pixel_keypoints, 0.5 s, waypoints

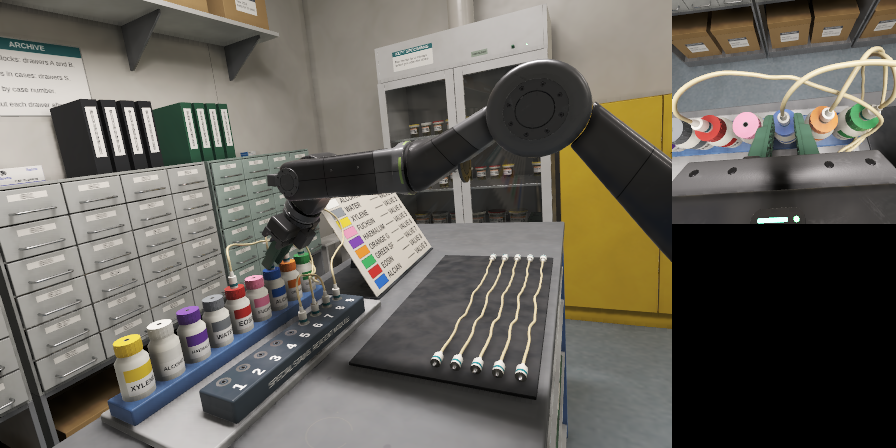R -130 74 827, -47 73 50, 52 -23 82, 23. Base. Camera 356, -13 -97 -19

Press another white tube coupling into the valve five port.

R465480489434550488447541489 B500500500
